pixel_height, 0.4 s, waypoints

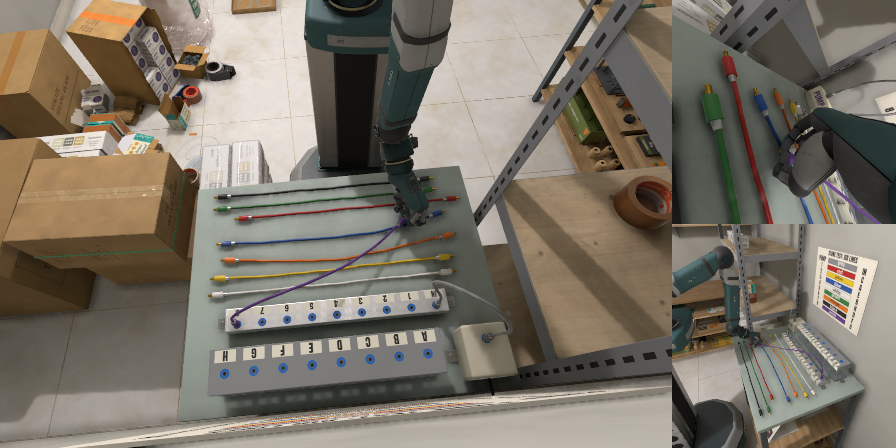R 145 822 408, -18 95 -25, 57 -10 -81, 0, tips 17 41 104, 20 56 107, 6 44 65. Base. Camera 827, -3 90 44, 100 3 0

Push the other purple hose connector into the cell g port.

R408211007509496501500t501503499i500495498m500501501 B500500500
